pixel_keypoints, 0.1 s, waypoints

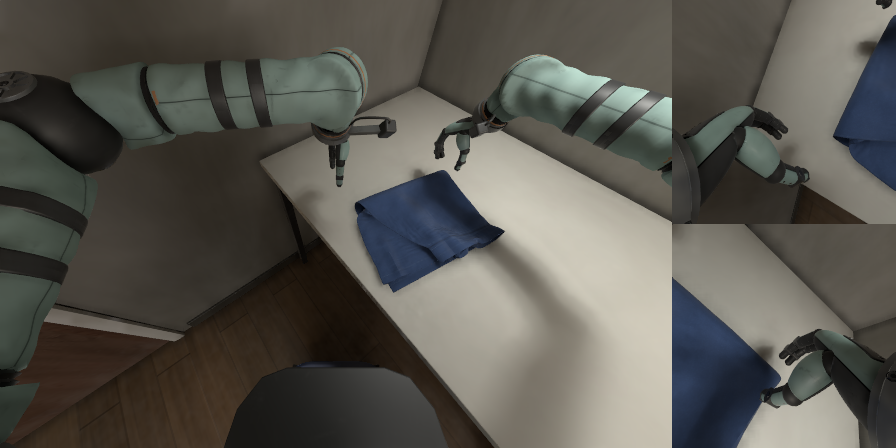R 272 -155 542, 9 69 72, -38 -64 67, 48, tips 13 9 105, 18 70 105, 3 70 105. L 4 -109 471, 2 72 70, 8 69 -72, 56, tips 12 -5 104, 18 -74 105, 3 -74 105. Base. Head 0 42. Camera 1231, 0 -54 -84

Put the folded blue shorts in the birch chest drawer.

R622331525617417520596396526t500500500i500500500m500500500 L517337526519440520513409525t500501500i500499500m500500500 B499500499 E500499
